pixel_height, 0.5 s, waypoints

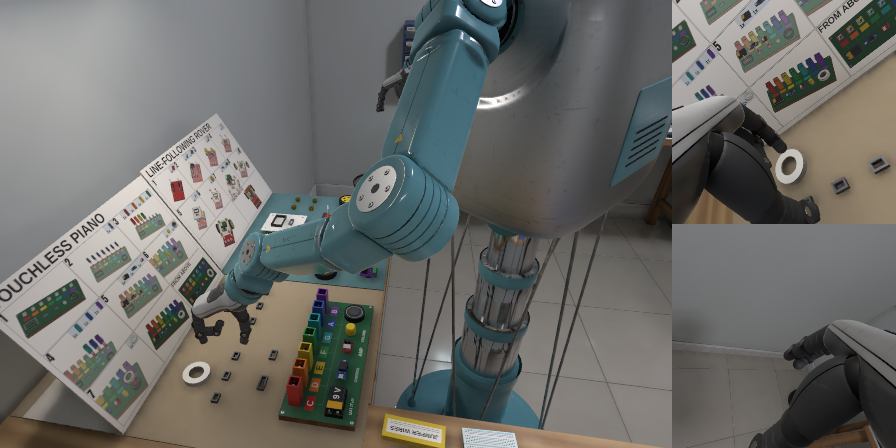R 166 414 1303, 0 100 0, -62 0 78, 96, tips 15 -12 123, 21 106 124, 4 106 125. L -219 595 567, 0 100 0, 100 0 -4, 40, tips 15 -9 124, 15 -84 125, 6 -44 74. Base. Camera 668, -1 53 85, 100 2 0

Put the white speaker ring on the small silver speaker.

R392111255 L189358047500496500501t500500500i500500500m500500500 B500500500
